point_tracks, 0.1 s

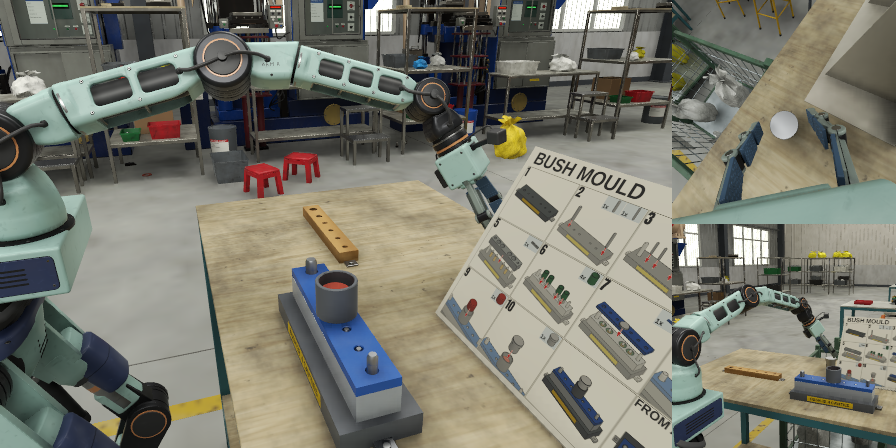R 308 19 863, 53 85 7, -45 35 -82, 78. Base. Camera 431, -1 -93 -38
0: (471.2, 176.8, 0.854)
1: (508.7, 223.8, 0.904)
2: (500.4, 243.7, 0.822)
base: (0.000, 0.000, 0.000)

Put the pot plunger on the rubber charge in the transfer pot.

0: (472.2, 187.6, 0.864)
1: (509.1, 233.6, 0.913)
2: (500.9, 254.3, 0.832)
